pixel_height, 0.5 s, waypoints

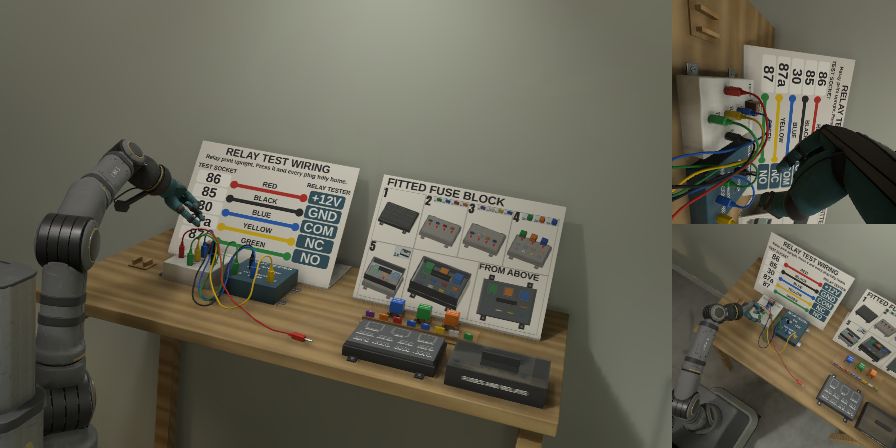R -241 475 1585, 73 69 -3, 9 -5 99, 15, tips 12 20 105, 13 58 106, 5 36 61. Base. Camera 640, 3 27 96, 99 -11 0

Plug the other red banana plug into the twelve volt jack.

R268256144497516502499t500500500i500500500m500501502 B500500500
